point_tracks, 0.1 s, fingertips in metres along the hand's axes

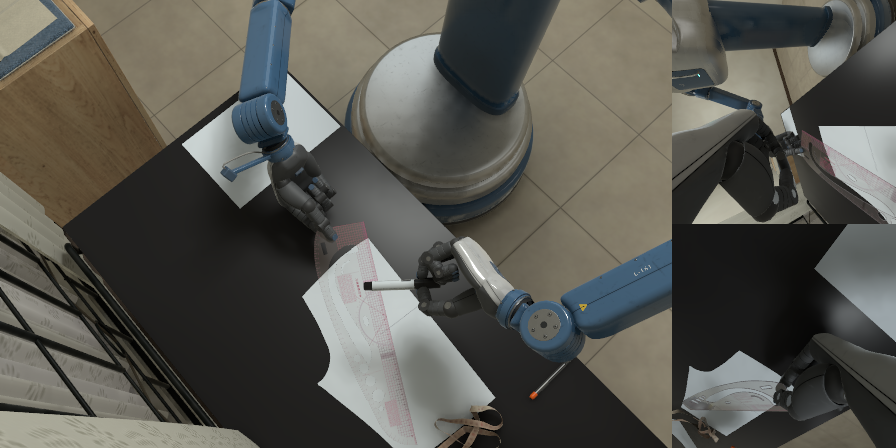R -15 19 1386, 66 75 -2, -14 15 98, 0, tips 22 59 176, 24 75 178, 9 64 89, -14 61 79, -31 59 72. L 143 106 1222, -83 19 52, -5 91 -42, 5, tips 25 -47 154, 25 -83 157, 9 -64 89, -14 -61 79, -32 -59 71. Camera 1394, -2 -32 -95
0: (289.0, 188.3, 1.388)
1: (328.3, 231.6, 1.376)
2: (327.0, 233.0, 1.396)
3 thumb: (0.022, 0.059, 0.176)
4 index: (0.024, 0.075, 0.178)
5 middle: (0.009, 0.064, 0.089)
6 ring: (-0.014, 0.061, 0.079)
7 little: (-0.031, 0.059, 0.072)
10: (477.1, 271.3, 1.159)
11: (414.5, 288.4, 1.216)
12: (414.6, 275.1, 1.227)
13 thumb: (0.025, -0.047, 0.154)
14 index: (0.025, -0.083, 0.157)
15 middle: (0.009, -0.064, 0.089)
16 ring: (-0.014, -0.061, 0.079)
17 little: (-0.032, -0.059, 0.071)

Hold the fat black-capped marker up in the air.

0: (290.1, 189.1, 1.380)
1: (329.8, 233.0, 1.378)
2: (328.0, 233.7, 1.397)
3 thumb: (0.022, 0.059, 0.175)
4 index: (0.023, 0.076, 0.178)
6 ring: (-0.014, 0.062, 0.079)
7 little: (-0.030, 0.059, 0.072)
10: (477.2, 271.3, 1.159)
11: (414.6, 287.0, 1.217)
12: (414.7, 276.5, 1.226)
13 thumb: (0.027, -0.062, 0.147)
14 index: (0.028, -0.070, 0.150)
15 middle: (0.009, -0.064, 0.088)
17 little: (-0.031, -0.059, 0.072)
